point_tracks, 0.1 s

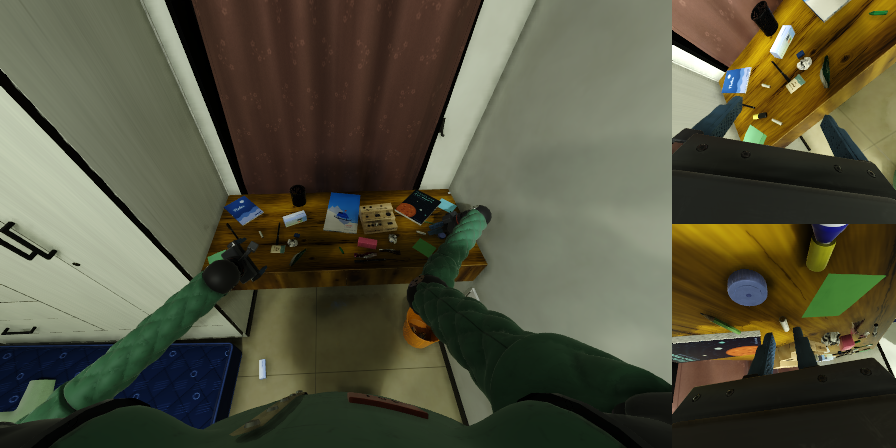R 445 27 1122, -62 29 73, -39 70 -60, 26. L -286 106 833, 5 -15 99, 57 82 9, 110. Base. Camera 911, 0 -65 -76
0: (456.1, 221.4, 1.034)
1: (431.4, 225.4, 1.136)
2: (429.9, 232.5, 1.108)
10: (236.2, 264.9, 0.714)
11: (263.3, 268.9, 0.839)
12: (240.7, 238.6, 0.827)
base: (0.000, 0.000, 0.000)

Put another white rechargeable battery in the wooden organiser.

0: (454.9, 221.7, 1.037)
1: (430.4, 225.7, 1.139)
2: (428.8, 232.8, 1.111)
10: (236.3, 265.0, 0.714)
11: (263.4, 268.9, 0.839)
12: (240.7, 238.6, 0.827)
